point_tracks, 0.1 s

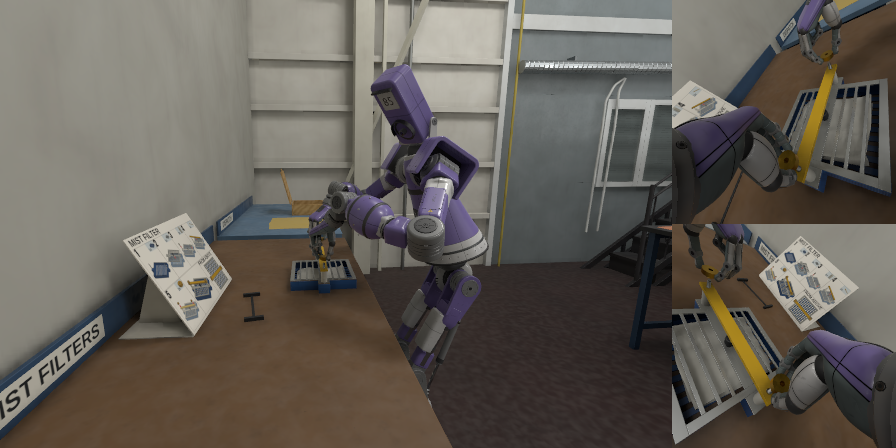R -68 58 1427, 0 98 19, -82 11 -57, 24, tips 15 26 124, 24 65 125, 5 64 125, -10 43 56. L -44 109 1161, 0 98 20, 77 12 -62, 24, tips 15 -25 124, 24 -64 125, 6 -63 125, -10 -43 56. Base. Camera 465, 0 -98 -19
0: (318.7, 208.6, 1.404)
1: (323.3, 236.0, 1.439)
2: (314.5, 237.3, 1.414)
3: (0.015, 0.026, 0.124)
4: (0.024, 0.065, 0.125)
5: (0.005, 0.064, 0.125)
6: (-0.010, 0.043, 0.056)
10: (322.0, 220.5, 1.138)
11: (327.1, 255.9, 1.148)
12: (317.5, 253.5, 1.175)
13: (0.015, -0.025, 0.124)
14: (0.024, -0.064, 0.125)
15: (0.006, -0.063, 0.125)
16: (-0.010, -0.043, 0.056)
base: (0.000, 0.000, 0.000)

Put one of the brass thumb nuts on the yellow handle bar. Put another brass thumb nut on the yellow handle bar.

0: (318.6, 209.0, 1.404)
1: (321.7, 236.6, 1.435)
2: (315.9, 237.5, 1.418)
3: (0.016, 0.043, 0.119)
4: (0.023, 0.056, 0.123)
5: (0.005, 0.057, 0.122)
6: (-0.010, 0.042, 0.056)
10: (322.1, 220.9, 1.139)
11: (325.6, 255.8, 1.153)
12: (319.2, 254.3, 1.171)
13: (0.016, -0.041, 0.119)
14: (0.022, -0.054, 0.122)
15: (0.005, -0.057, 0.123)
